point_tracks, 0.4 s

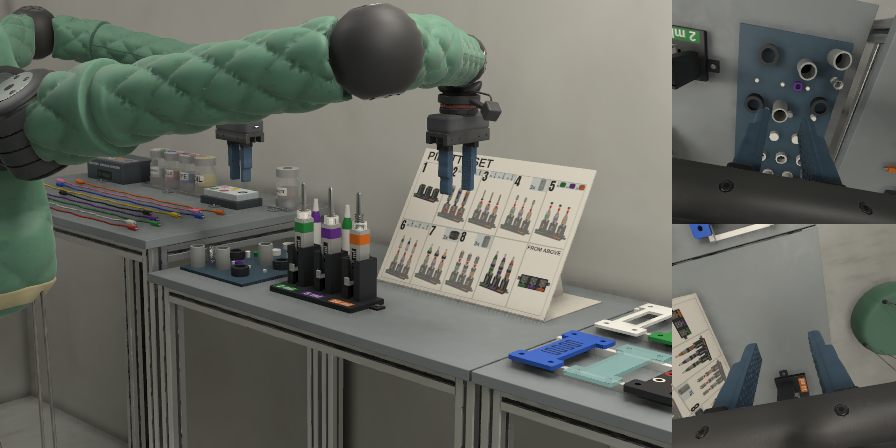R 203 -65 1862, 0 98 21, -71 15 -69, 46. L -201 -104 2343, 0 98 21, -65 -16 74, 29. Camera 591, 0 -98 -20
0: (457.8, 112.5, 1.837)
1: (468.4, 181.7, 1.884)
2: (443.3, 186.6, 1.839)
10: (238.2, 117.0, 2.318)
11: (232.7, 172.4, 2.361)
12: (246.2, 175.3, 2.325)

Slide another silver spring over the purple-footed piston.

0: (457.6, 112.4, 1.836)
1: (468.3, 181.7, 1.884)
2: (443.2, 186.5, 1.839)
10: (212.5, 135.9, 2.387)
11: (207.4, 189.4, 2.430)
12: (220.2, 192.5, 2.394)
